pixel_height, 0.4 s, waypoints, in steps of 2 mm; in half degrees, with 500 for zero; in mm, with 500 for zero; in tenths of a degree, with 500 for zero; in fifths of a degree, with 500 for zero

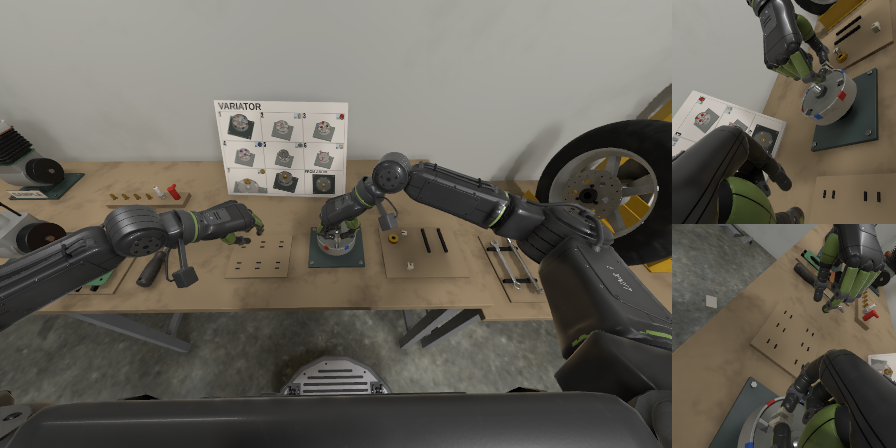R 4 470 327, 0 100 0, -100 0 -2, 3, tips 18 34 106, 18 58 108, 6 45 63, -10 42 56, -22 42 51. L -202 444 315, 8 95 30, -79 24 -56, 8, tips 15 -31 124, 15 -63 125, 6 -44 74, -10 -40 66, -21 -39 60. Base. Head -1 51. Camera 1352, 0 78 62, 100 0 0

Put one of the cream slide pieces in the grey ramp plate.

R336240435500500500497t500506497i502491495m500499501r500500500l500500500 L252235455500500500501t500500500i500499501m500500500r500500500l500500500 B500500500
